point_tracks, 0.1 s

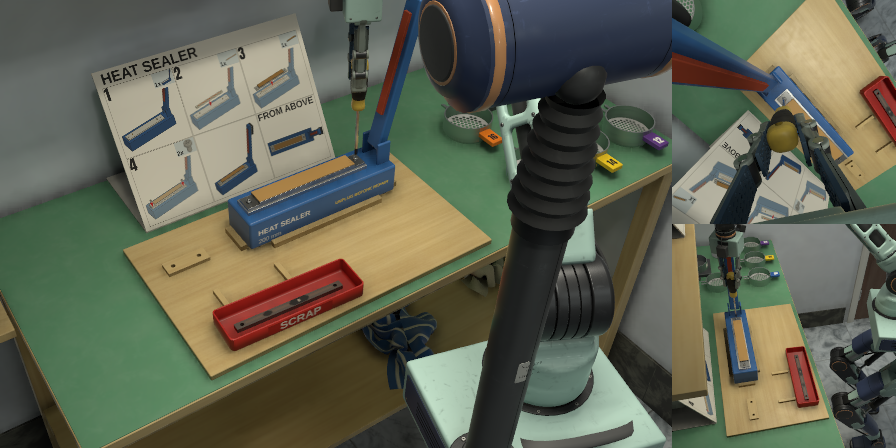R 37 -262 1468, -1 75 66, 12 66 -74, 31. Camera 1806, 2 -75 -66
0: (358.4, 9.9, 1.388)
1: (354.2, 65.5, 1.486)
2: (358.3, 80.8, 1.449)

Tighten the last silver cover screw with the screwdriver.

0: (358.5, 10.3, 1.387)
1: (353.3, 70.7, 1.473)
2: (359.7, 75.9, 1.461)
